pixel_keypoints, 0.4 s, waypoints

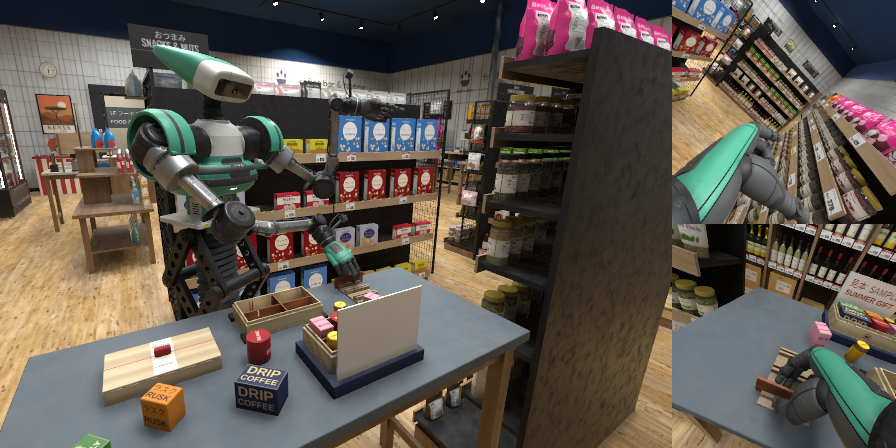R 57 181 1187, 33 87 38, 51 18 -84, 17, tips 15 31 124, 24 63 125, 6 63 125, -10 40 66, -21 39 60. L 221 -419 1239, 88 26 -40, -45 17 -87, 72, tips 15 12 123, 15 -106 124, 6 -43 74, -10 -40 66, -21 -39 60. Base. Camera 518, 1 -97 -26

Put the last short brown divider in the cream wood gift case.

R504533500513575496517577505t500506500i500492500m500493500l500500499 L529321500557324504563328496t500500500i500500500m500500500r500500500l500500500 B500500500
